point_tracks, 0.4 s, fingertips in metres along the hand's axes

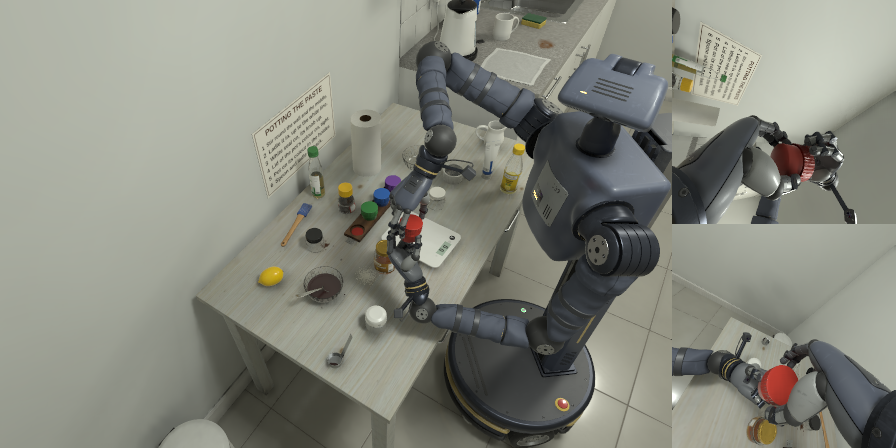R 189 0 1181, 7 67 74, -74 53 -41, 68, tips 15 5 124, 23 88 125, 6 89 125, -10 40 66, -21 39 60. L 186 23 1205, 19 -84 -51, 72 47 -50, 42, tips 16 -17 124, 25 -73 125, 5 -73 125, -10 -43 56, -22 -42 51. Base. Camera 1957, -7 -68 -73
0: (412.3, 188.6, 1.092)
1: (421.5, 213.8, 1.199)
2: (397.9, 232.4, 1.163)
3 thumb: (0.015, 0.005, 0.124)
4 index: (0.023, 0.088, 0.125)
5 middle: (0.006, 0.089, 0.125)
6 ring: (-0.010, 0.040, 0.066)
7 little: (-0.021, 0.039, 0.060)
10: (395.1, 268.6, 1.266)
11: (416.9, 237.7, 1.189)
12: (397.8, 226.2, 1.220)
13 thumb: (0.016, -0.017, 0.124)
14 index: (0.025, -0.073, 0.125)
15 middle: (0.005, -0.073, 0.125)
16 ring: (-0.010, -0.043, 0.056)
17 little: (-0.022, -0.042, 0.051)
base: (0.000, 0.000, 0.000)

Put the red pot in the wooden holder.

0: (412.1, 188.3, 1.093)
1: (413.3, 212.8, 1.203)
2: (405.8, 233.3, 1.159)
3 thumb: (0.015, 0.015, 0.124)
4 index: (0.023, 0.078, 0.125)
5 middle: (0.006, 0.079, 0.125)
6 ring: (-0.010, 0.040, 0.065)
10: (395.1, 268.6, 1.265)
11: (414.5, 236.3, 1.192)
12: (400.2, 227.6, 1.216)
13 thumb: (0.020, -0.053, 0.113)
14 index: (0.023, -0.056, 0.121)
15 middle: (0.006, -0.055, 0.118)
17 little: (-0.021, -0.041, 0.051)
